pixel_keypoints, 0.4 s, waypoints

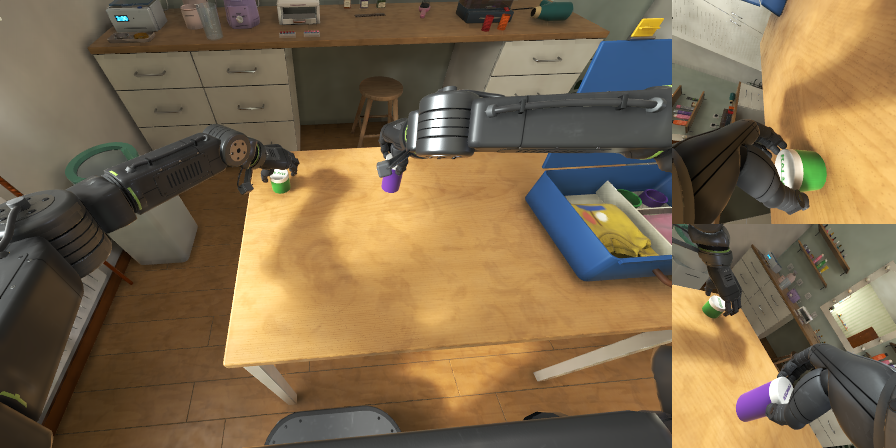R 111 -119 535, 13 41 90, -34 -83 43, 31, tips 12 18 104, 18 61 105, 4 63 105, -11 57 102, -23 59 91. L -148 -125 726, -17 26 95, -91 33 -25, 60, tips 12 -4 105, 17 -77 106, 4 -77 105, -11 -78 102, -24 -78 90. Base. Camera 542, 0 -62 -79

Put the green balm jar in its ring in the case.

R560334500560416506553396494t502520495i499488498m500493498r500500500l500500500 L441393502426435501459420503t500502499i500500500m500501500r500500500l500500500 B500500500
